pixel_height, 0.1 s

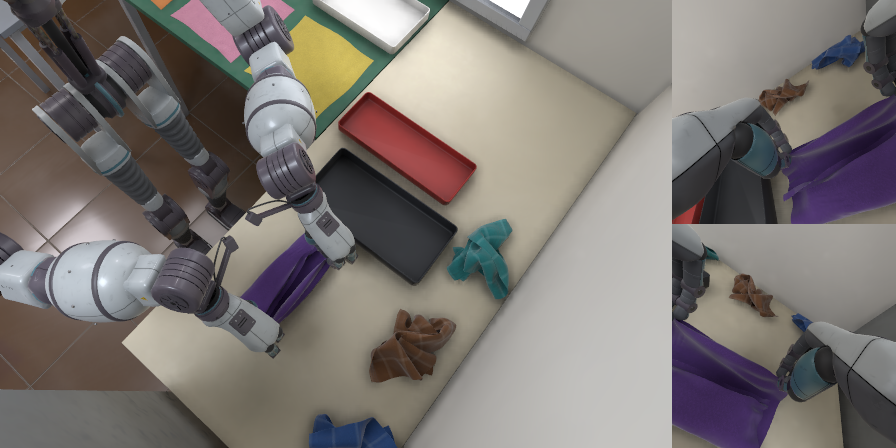R -146 971 119, 0 100 1, 77 1 -63, 0, tips 21 53 151, 29 68 154, 6 65 153. L -11 972 284, 0 100 -1, -78 0 63, 0, tips 21 -51 151, 30 -69 154, 6 -65 152. Base. Camera 1047, 0 94 34, 100 0 0

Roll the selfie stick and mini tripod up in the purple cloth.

R260328079500500500501t503519492i500485494m501496498 L326251078500500500500t502481492i500514494m500501499 B500500500
